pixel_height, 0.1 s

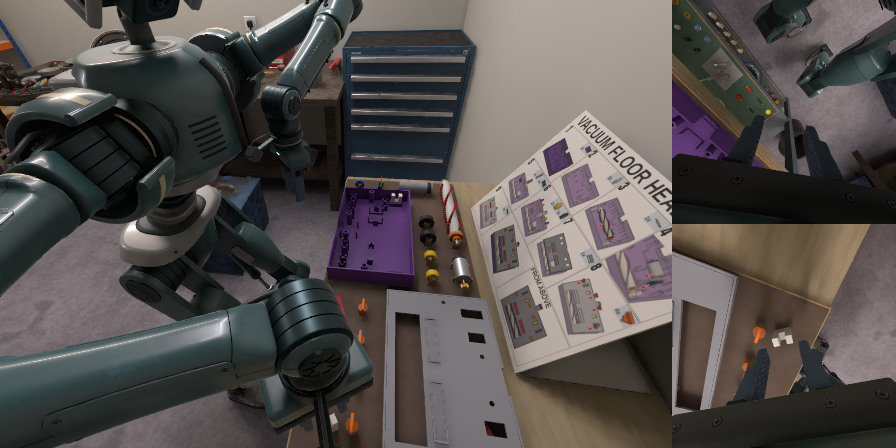R -33 433 129, 0 100 0, -91 0 -42, 36. L -115 416 596, 0 100 0, -52 0 85, 48. Base. Camera 507, -3 66 75, 100 4 0

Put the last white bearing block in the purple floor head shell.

R323412073499500500500 L294189091 B500500500
